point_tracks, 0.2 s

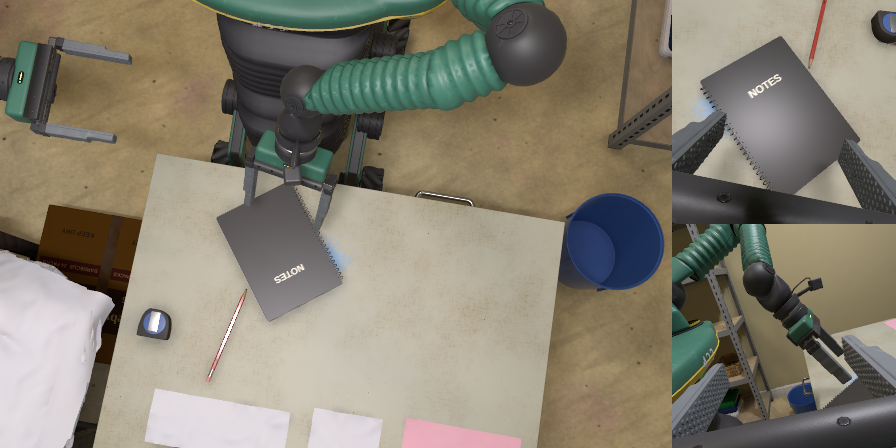R -326 -186 1110, 99 16 4, -16 98 -12, 110. L -85 -26 1244, -17 60 78, -94 -33 5, 110. Camera 1346, 0 -16 -99
0: (32.1, 82.7, 1.104)
1: (122.2, 54.4, 1.117)
2: (105.4, 139.3, 1.102)
10: (292.5, 158.9, 1.151)
11: (246.6, 194.5, 1.248)
12: (320.5, 220.6, 1.241)

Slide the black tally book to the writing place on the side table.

0: (32.1, 83.0, 1.104)
1: (122.3, 54.8, 1.117)
2: (105.4, 139.6, 1.102)
10: (298.8, 142.6, 1.136)
11: (252.3, 179.7, 1.234)
12: (327.1, 205.8, 1.227)
